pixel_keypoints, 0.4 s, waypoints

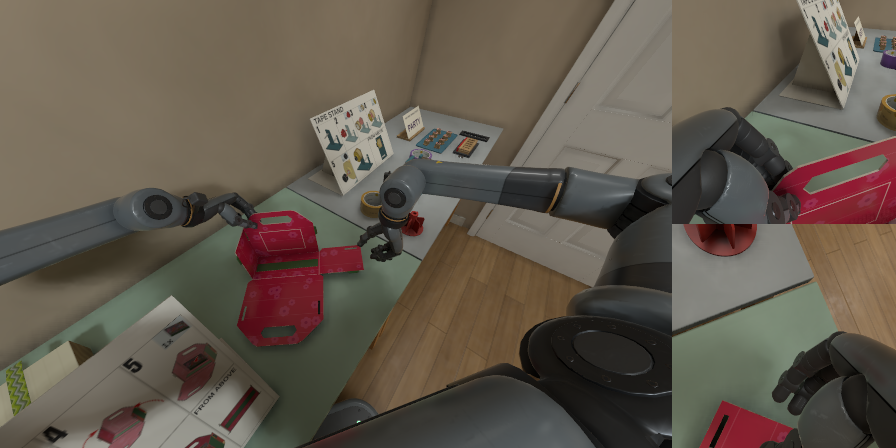R 90 65 615, -63 46 62, 76 54 37, 34, tips 16 22 123, 26 73 124, 6 72 125, -13 40 67. L -216 -3 585, 59 55 60, 4 72 -69, 0, tips 17 -41 122, 24 -55 124, 6 -55 123, -14 -42 56. Base. Head -16 46. Camera 567, 0 -69 -72

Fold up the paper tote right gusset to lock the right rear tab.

R561515532t500500500i500500500m500500500r500501500 L375454500t502487495i499508497m500506497r500500500
